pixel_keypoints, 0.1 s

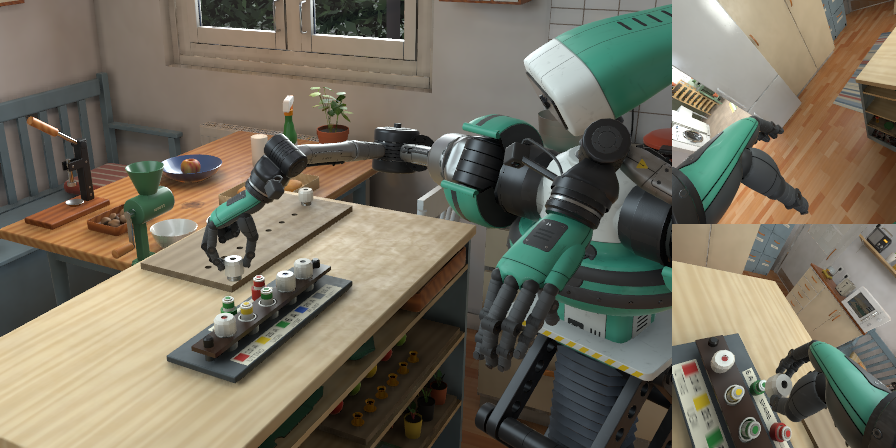R -190 68 1457, 1 92 39, -100 3 -4, 30, tips 15 22 124, 24 67 126, 6 69 126, -10 43 56, -22 42 51. L 204 121 882, 2 93 38, 77 -26 59, 96, tips 15 12 123, 21 -106 124, 4 -106 125, -13 -107 122, -28 -104 102. Base. Camera 747, -2 -93 -38

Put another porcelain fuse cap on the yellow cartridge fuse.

R400478482415568484395571481t501517496i499491498m500492497r500500500l501500500 L689513500 B500500500
